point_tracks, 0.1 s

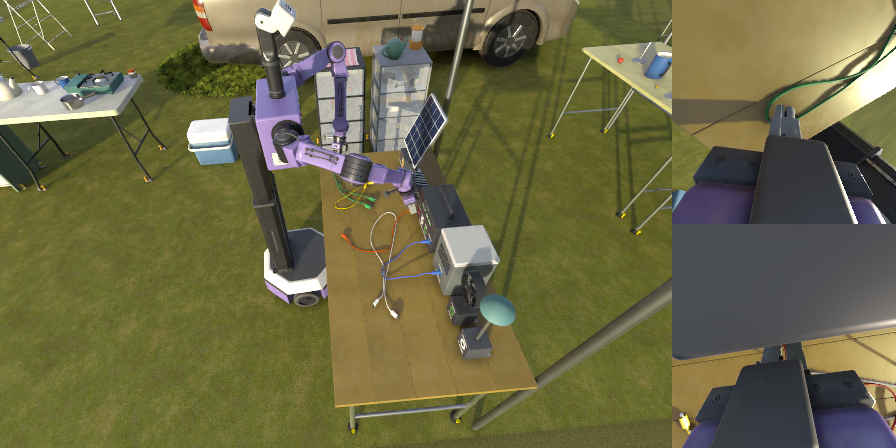R 352 -67 1501, 38 59 71, 7 75 -66, 12. L 9 -327 1795, -8 90 43, -40 37 -84, 2. Base. Camera 1154, -4 -66 -75
0: (405.9, 191.0, 1.416)
1: (411.2, 205.8, 1.512)
2: (412.8, 210.8, 1.491)
10: (338.4, 141.2, 1.743)
11: (335.8, 163.6, 1.786)
12: (337.3, 162.8, 1.804)
base: (0.000, 0.000, 0.000)

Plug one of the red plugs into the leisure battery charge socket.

0: (406.5, 191.3, 1.417)
1: (412.9, 206.6, 1.508)
2: (413.9, 209.8, 1.495)
10: (339.3, 141.3, 1.745)
11: (336.4, 163.8, 1.786)
12: (338.3, 162.8, 1.808)
base: (0.001, 0.000, 0.002)
